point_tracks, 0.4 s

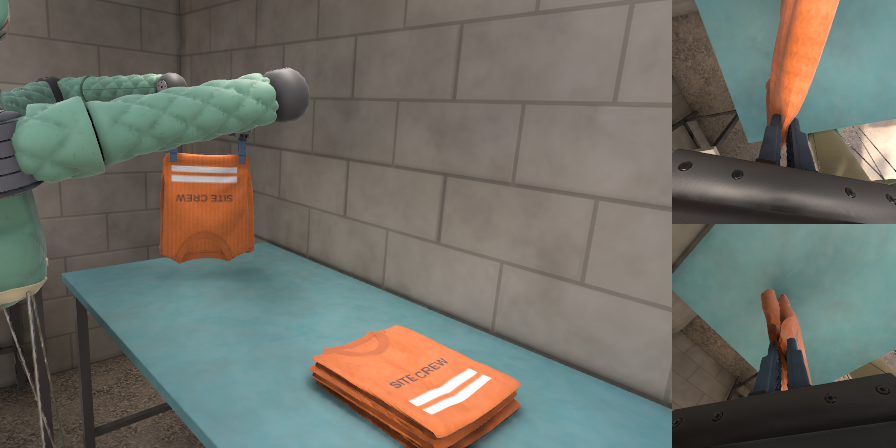R -303 -205 1539, -5 97 22, 30 23 -93, 8. L -501 -203 1475, -5 97 22, 30 22 -93, 8. Base. Camera 1343, 6 -97 -22
0: (241.2, 121.2, 1.512)
1: (240.4, 158.9, 1.551)
2: (241.4, 159.8, 1.526)
10: (171.8, 117.3, 1.449)
11: (172.5, 157.5, 1.462)
12: (172.7, 156.7, 1.488)
base: (0.000, 0.000, 0.000)

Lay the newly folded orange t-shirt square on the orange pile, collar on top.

0: (240.7, 121.4, 1.490)
1: (240.8, 159.7, 1.529)
2: (239.6, 160.5, 1.504)
10: (172.9, 117.1, 1.478)
11: (172.5, 156.5, 1.492)
12: (174.9, 155.7, 1.518)
